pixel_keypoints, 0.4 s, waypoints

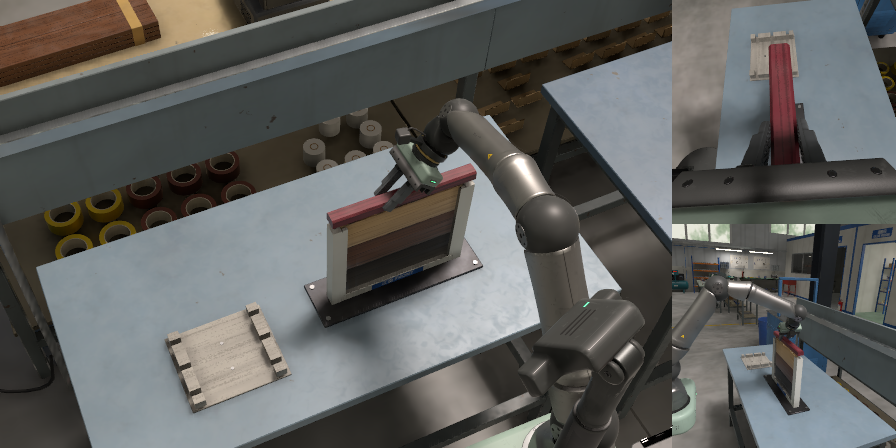R 99 -51 1857, -61 67 42, -42 -72 55, 30. Base. Camera 2505, 1 -60 -80

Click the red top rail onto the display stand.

R586401502550468506546458498 B500500500
